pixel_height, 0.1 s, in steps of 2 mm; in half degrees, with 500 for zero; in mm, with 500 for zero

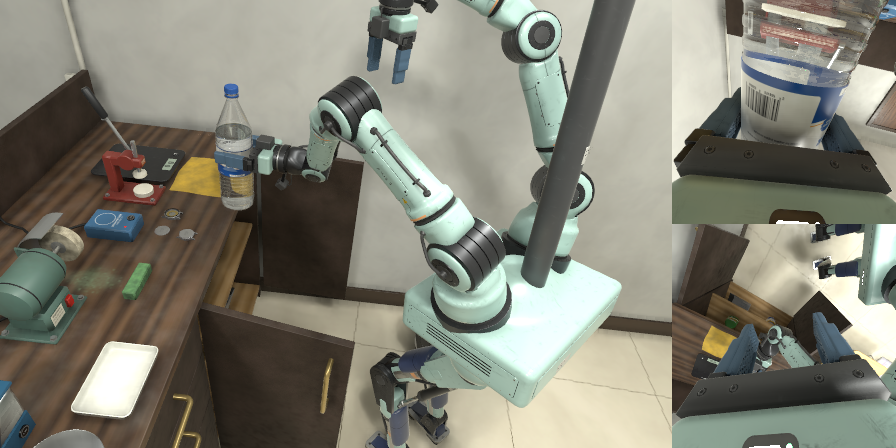R 139 370 985, 0 100 0, 62 0 -78, 70. L -214 588 980, -97 1 25, -25 0 -97, 87. Camera 1548, 5 63 77, 100 -8 0

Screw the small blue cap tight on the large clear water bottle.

R378079575500475500494 L256143479500508501495
